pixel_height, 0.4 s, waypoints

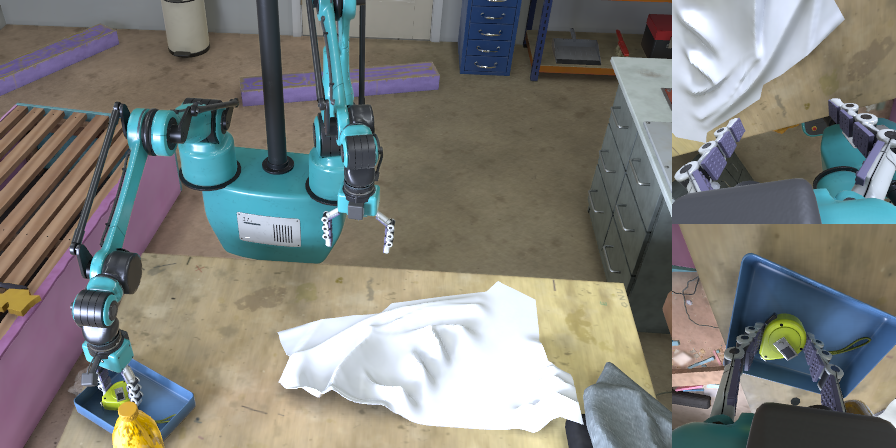R -453 1261 958, 0 100 0, 91 0 -41, 58. L 44 1098 1233, 0 100 0, -98 0 18, 116. Camera 1291, 0 64 77, 100 0 0

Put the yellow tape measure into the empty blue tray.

R121393028500499500518 L357246193500500500500
